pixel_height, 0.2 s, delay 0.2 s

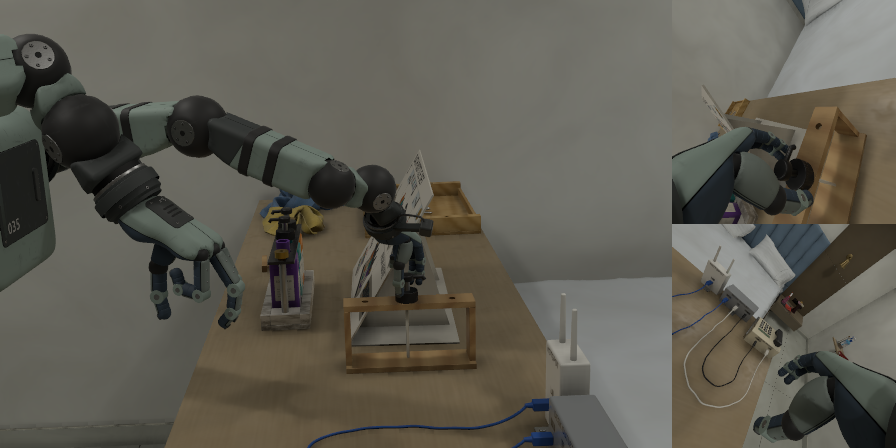R -150 297 813, -1 100 1, 95 1 -30, 55, tips 12 6 104, 20 73 105, 5 73 106, -8 34 56. L 93 463 1352, 0 100 0, -44 -1 -90, 50, tips 13 -8 105, 20 -71 106, 5 -71 105, -8 -34 55. Base. Camera 603, -1 26 97, 100 5 0

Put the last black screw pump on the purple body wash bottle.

R195310307500500500501t500501501i500500500m500500500r500500500 L407288131500500500501t500500500i500500500m500500500r500499499 B500500500
